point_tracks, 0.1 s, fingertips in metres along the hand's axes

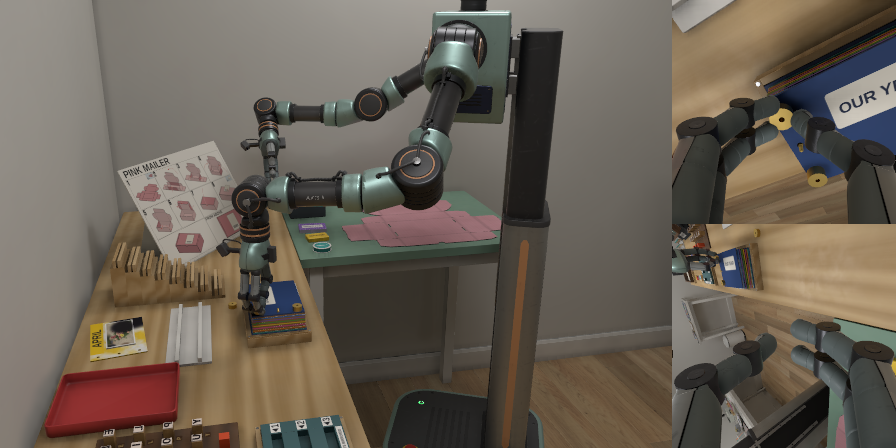R -178 -135 1760, 13 85 -52, -9 53 84, 10, tips 0 -14 146, 12 13 146, -12 13 146. L -159 166 1290, 1 94 34, 31 -32 89, 8, tips 0 14 145, 12 -11 146, -12 -12 146. Base. Camera 668, -1 -94 -33
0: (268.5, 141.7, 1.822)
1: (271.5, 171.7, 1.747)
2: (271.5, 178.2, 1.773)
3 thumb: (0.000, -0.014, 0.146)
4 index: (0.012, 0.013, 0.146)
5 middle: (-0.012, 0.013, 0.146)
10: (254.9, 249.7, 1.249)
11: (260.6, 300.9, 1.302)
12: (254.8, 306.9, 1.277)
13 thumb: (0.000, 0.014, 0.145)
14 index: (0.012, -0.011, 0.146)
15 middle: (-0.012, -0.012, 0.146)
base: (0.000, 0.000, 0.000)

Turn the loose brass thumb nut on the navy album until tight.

0: (268.4, 141.7, 1.823)
1: (271.4, 171.8, 1.748)
2: (271.4, 178.1, 1.773)
10: (255.1, 249.5, 1.249)
11: (262.1, 302.2, 1.295)
12: (254.1, 305.2, 1.283)
13 thumb: (0.000, 0.001, 0.139)
14 index: (0.012, -0.003, 0.143)
15 middle: (-0.012, -0.002, 0.142)
